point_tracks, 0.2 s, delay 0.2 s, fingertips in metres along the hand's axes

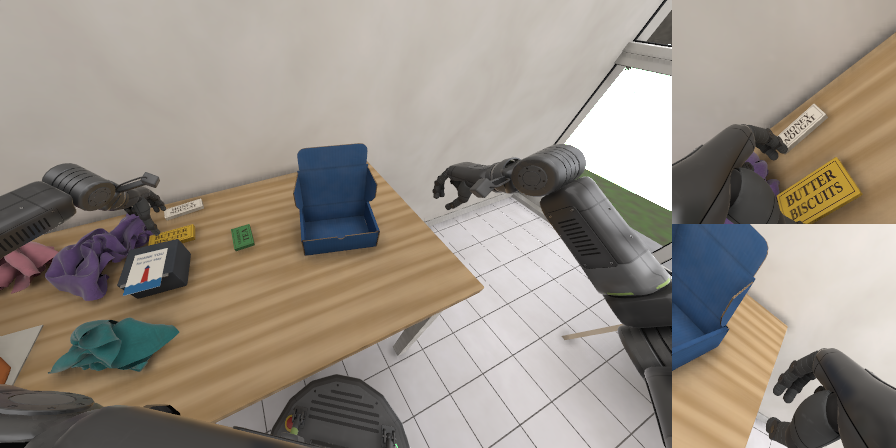R 280 -63 580, -6 53 85, -38 -80 47, 24, tips 15 28 125, 24 67 126, 6 66 126, -10 40 66, -22 39 60. L -507 -15 639, 1 67 74, 39 68 -62, 82, tips 15 2 124, 24 -95 125, 6 -95 125, -10 -40 66, -22 -39 59. Base. Head 10 45. Camera 1356, -1 -67 -75
0: (470.4, 163.2, 0.478)
1: (449.2, 204.8, 0.569)
2: (438.9, 192.1, 0.590)
3 thumb: (0.015, 0.028, 0.125)
4 index: (0.024, 0.067, 0.126)
5 middle: (0.006, 0.066, 0.126)
6 ring: (-0.010, 0.040, 0.066)
7 little: (-0.022, 0.039, 0.060)
10: (126.9, 184.1, 0.550)
11: (154.5, 230.4, 0.608)
12: (158.0, 206.3, 0.671)
13 thumb: (0.015, 0.002, 0.124)
14 index: (0.024, -0.095, 0.125)
15 middle: (0.006, -0.095, 0.125)
16 ring: (-0.010, -0.040, 0.066)
17 little: (-0.022, -0.039, 0.059)
base: (0.000, 0.000, 0.000)
head: (0.168, 0.781)

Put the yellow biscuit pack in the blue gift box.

0: (470.1, 163.2, 0.478)
1: (449.0, 204.8, 0.569)
2: (438.7, 192.1, 0.590)
3 thumb: (0.015, 0.027, 0.125)
4 index: (0.025, 0.067, 0.126)
5 middle: (0.006, 0.066, 0.125)
7 little: (-0.021, 0.039, 0.059)
10: (131.0, 189.1, 0.562)
11: (157.8, 234.1, 0.620)
12: (160.9, 210.0, 0.683)
14 index: (0.024, -0.096, 0.125)
15 middle: (0.006, -0.096, 0.125)
17 little: (-0.021, -0.039, 0.059)
head: (0.165, 0.780)
